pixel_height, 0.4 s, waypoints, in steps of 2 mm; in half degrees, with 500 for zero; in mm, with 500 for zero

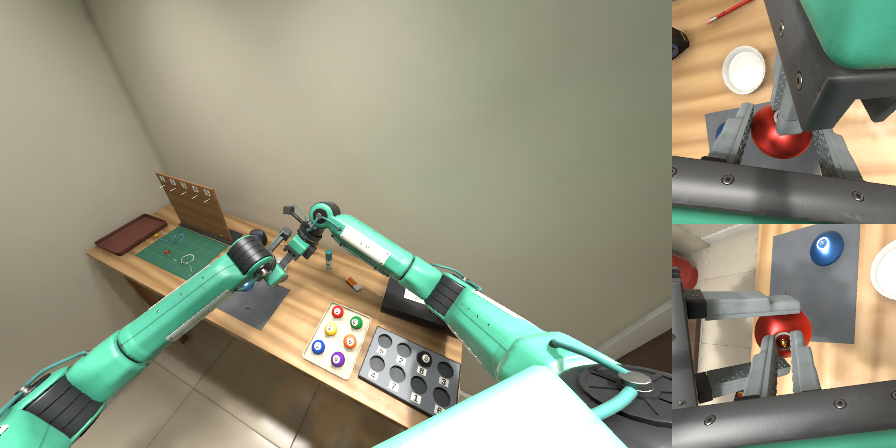R -160 549 474, -64 74 -23, 18 43 89, 13. L -174 560 467, 4 85 53, 67 37 -65, 54. Camera 1506, 0 63 77, 100 0 0

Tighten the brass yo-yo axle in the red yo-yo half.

R281265479530465511487 L276270473500500500491
